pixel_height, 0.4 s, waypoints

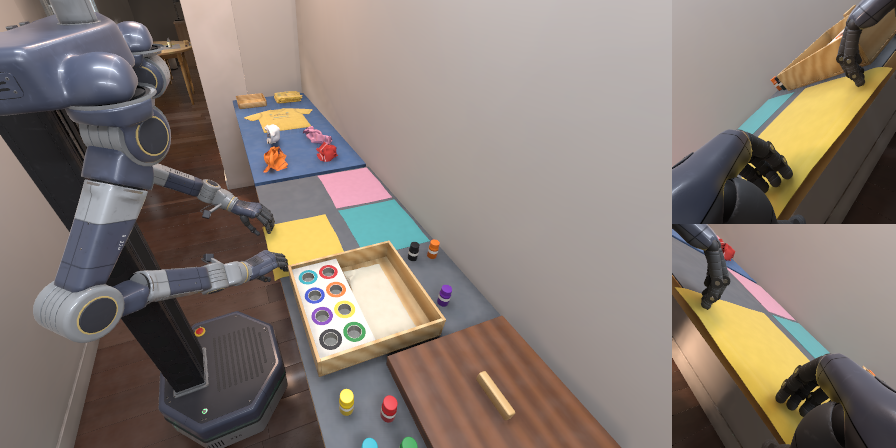R -206 745 684, 27 91 31, 60 -41 69, 38, tips 15 20 124, 21 73 126, 4 74 125, -12 74 122, -28 76 109. L -277 744 886, 40 91 -9, -89 41 18, 37, tips 15 -21 124, 21 -73 126, 4 -73 125, -13 -73 122, -28 -75 109. Base. Camera 750, 0 63 78, 100 1 0

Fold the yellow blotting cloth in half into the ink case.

R275272000531500472501t500500500i500500500l500500500 L265231000493499459499t500500500i500500500m500500500r500500500l500500500 B500500500
